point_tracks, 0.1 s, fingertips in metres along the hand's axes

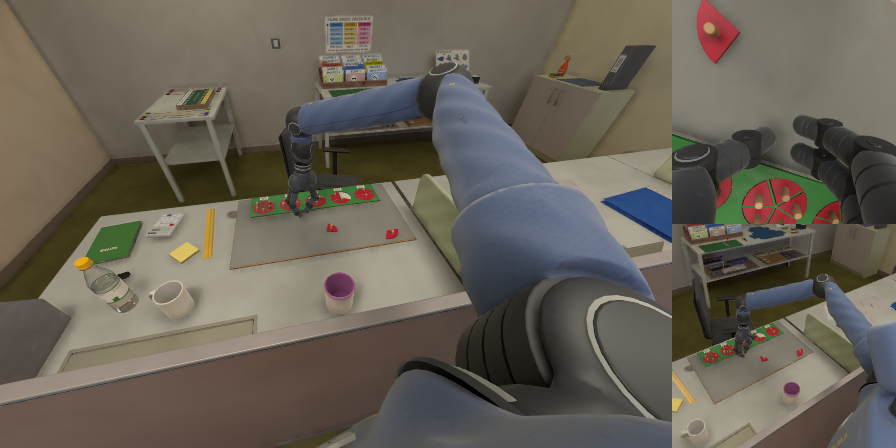R -138 -60 1019, -8 79 61, -83 28 -47, 15, tips 0 -19 176, 15 18 178, -15 18 178. Base. Head -34 42. Camera 717, 0 -74 -67
0: (301.7, 182.8, 0.946)
1: (305.4, 207.5, 1.028)
2: (297.9, 209.6, 1.011)
3 thumb: (0.000, -0.019, 0.176)
4 index: (0.015, 0.018, 0.178)
5 middle: (-0.015, 0.018, 0.178)
base: (0.000, 0.000, 0.000)
head: (-0.586, 0.728)

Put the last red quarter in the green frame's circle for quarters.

0: (313.9, 185.5, 0.933)
1: (317.0, 210.3, 1.015)
2: (308.9, 211.9, 1.001)
head: (-0.583, 0.727)
